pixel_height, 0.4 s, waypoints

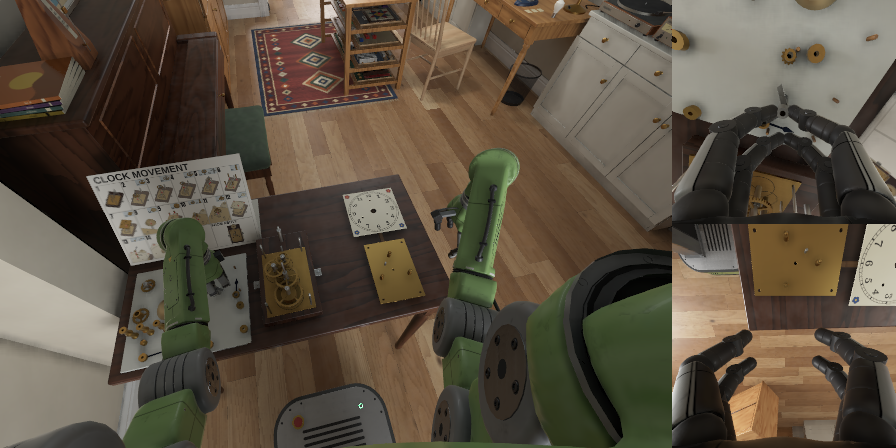R 303 654 403, 0 100 0, -22 0 98, 69, tips 18 -43 147, 18 42 147, -18 42 147, -18 -42 146. L -340 794 341, 0 100 0, -52 0 85, 9, tips 19 11 146, 18 -14 146, -18 -5 147, -18 7 146. Base. Camera 861, 0 82 57, 100 0 0

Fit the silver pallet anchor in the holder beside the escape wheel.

R450238208500501501501t500500500i500500500m500500500r500501500 L215278091500500500491t500487494i500519491m500520489r500481490 B500500500
